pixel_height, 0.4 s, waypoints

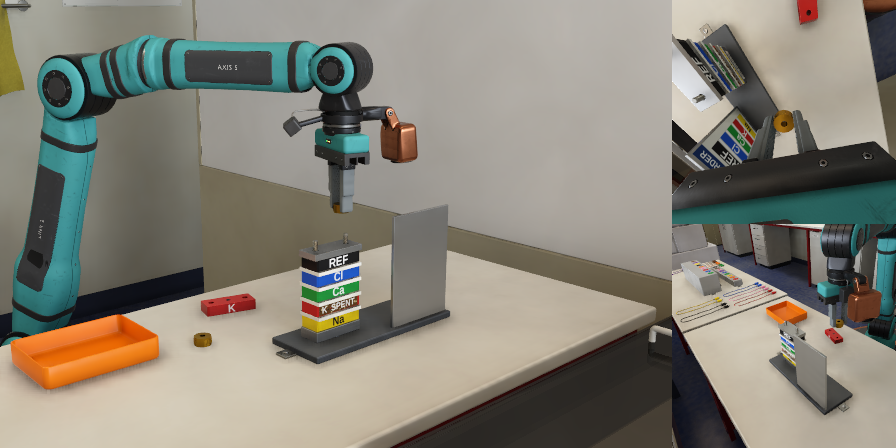R 9 331 1419, 0 100 0, -46 0 89, 25. Camera 521, 0 25 97, 100 0 0

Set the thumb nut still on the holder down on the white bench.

R338230124500609499475
